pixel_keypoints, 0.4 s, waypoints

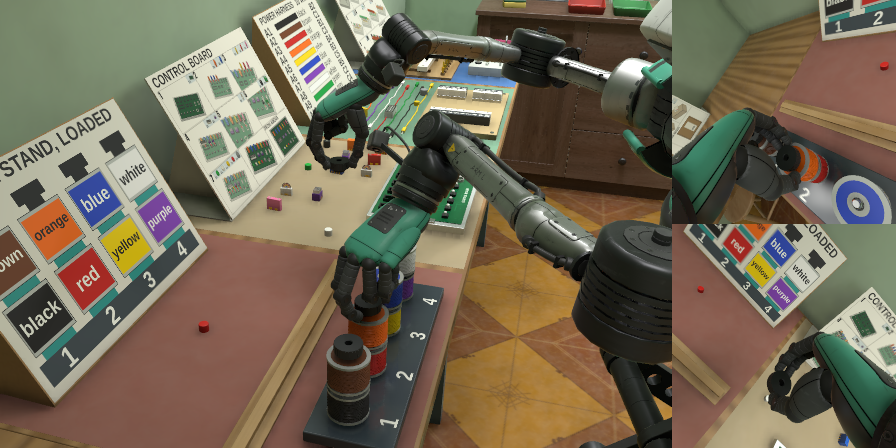R 4 -105 1179, 1 88 47, -100 -2 7, 26, tips 15 24 124, 24 65 125, 7 66 125, -10 43 56, -22 42 51. L 41 97 905, 0 89 46, 78 -29 56, 37, tips 15 -20 124, 23 -72 126, 6 -73 126, -10 -40 66, -21 -39 60. Base. Camera 1436, 0 -88 -47

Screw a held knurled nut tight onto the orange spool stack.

R501297500511403500491403500t500513497i499495499m500494498r500499500l501499500 L533487501542608492520620509t500492499i500507499m500506499r500500500l500500500 B500500500
